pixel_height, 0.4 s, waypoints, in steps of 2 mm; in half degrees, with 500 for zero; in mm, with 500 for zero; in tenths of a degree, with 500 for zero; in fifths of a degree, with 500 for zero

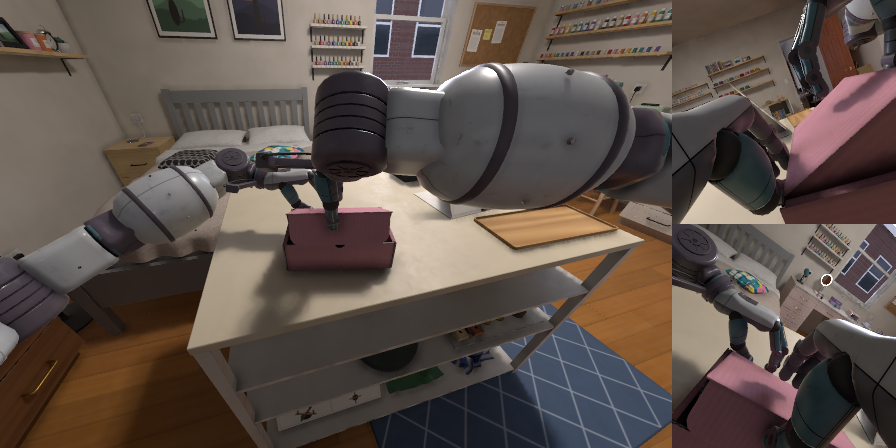R -9 237 420, 0 97 25, -2 -25 97, 63, tips 20 13 153, 29 96 154, 6 96 154. L -42 317 541, 59 80 -13, -80 56 -19, 13, tips 21 -41 153, 29 -74 155, 6 -74 154. Base. Head 4 34. Camera 1181, 0 56 83, 100 0 0

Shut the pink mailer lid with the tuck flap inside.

R331206470502500500480t504521499i500500500 L320210431500501500499t502500501i500501500m500500500 B500500500 E499500
